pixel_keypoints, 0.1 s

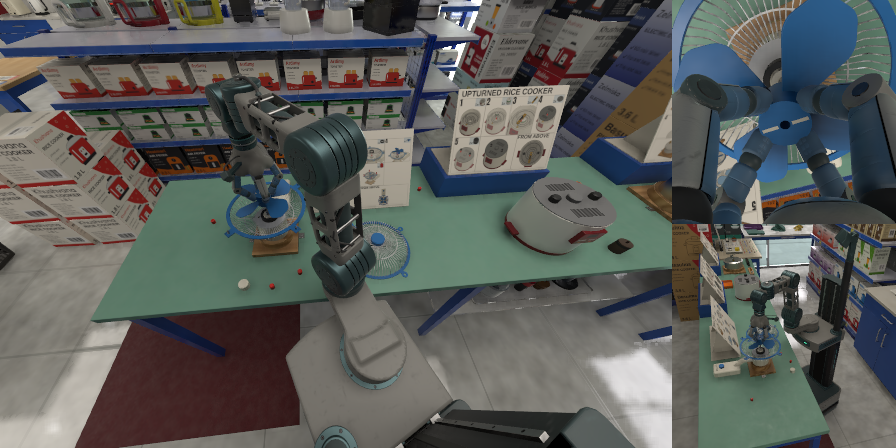R -220 -93 667, 0 63 77, -50 -67 55, 35, tips 0 -26 157, 28 0 157, 0 28 157, -26 0 157. Base. Head -28 51. Camera 1550, 0 -63 -78

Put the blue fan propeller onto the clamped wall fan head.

R415401502429458508424447496t500515494i477500489m502478490r521500490 B500500500 E501500
